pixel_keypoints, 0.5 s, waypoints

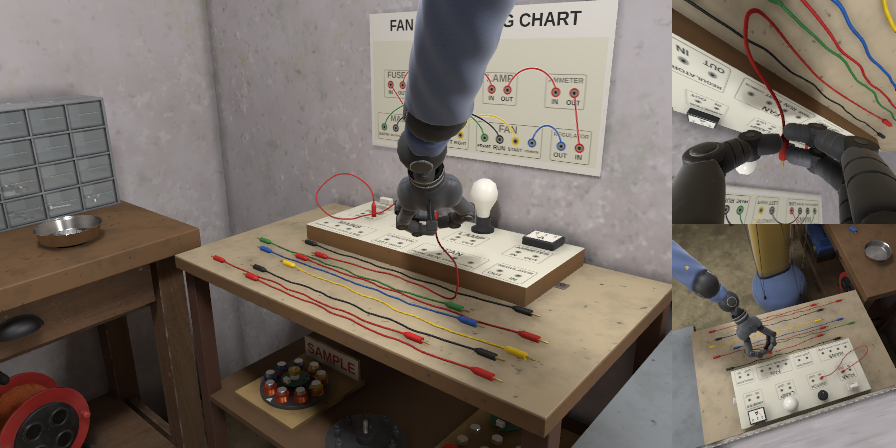R 192 2 1132, 22 45 86, -97 4 23, 1, tips 0 -13 159, 15 8 161, -15 13 161. Base. Camera 496, -4 -95 -32

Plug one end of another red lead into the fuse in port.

R547450568563472569557478566t500517489i500486491m500485492 B500500500
